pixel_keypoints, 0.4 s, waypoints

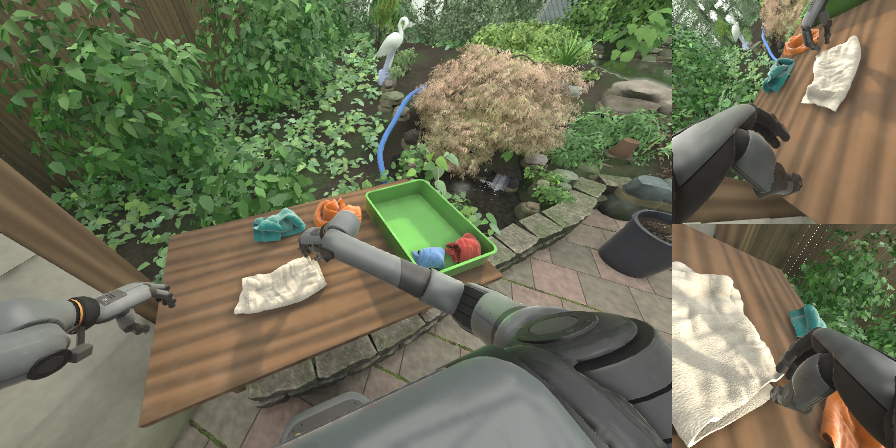R -83 106 768, -3 67 74, -86 -39 31, 21, tips 17 28 124, 25 66 125, 6 65 124, -14 66 121. L -443 224 553, 0 68 73, -35 69 -63, 50, tips 17 -13 123, 27 -80 125, 6 -80 125, -16 -80 121. Base. Camera 681, 0 -68 -73

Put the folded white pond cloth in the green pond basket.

R470509471479547472466540474t500496500i500503500m500504500r500503500 L287601500307656495334612504t500500500i500500500m500500499r500500500 B500500500
